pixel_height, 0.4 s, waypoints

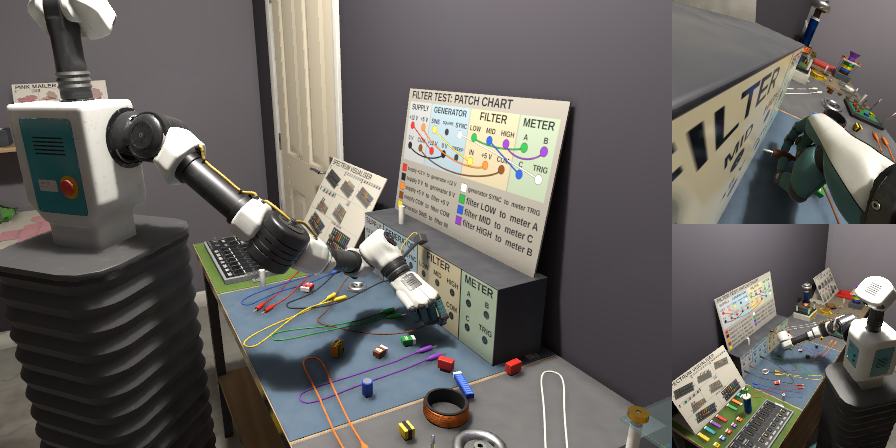R 211 599 1035, 35 94 -3, 40 -18 -90, 0, tips 17 35 106, 20 56 108, 6 45 62, -10 44 55, -22 42 50. Base. Camera 637, -1 32 95, 100 3 0

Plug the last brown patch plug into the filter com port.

R439323039500500500499t501510495i501490495m500500500r500500500l500500500 B500500500
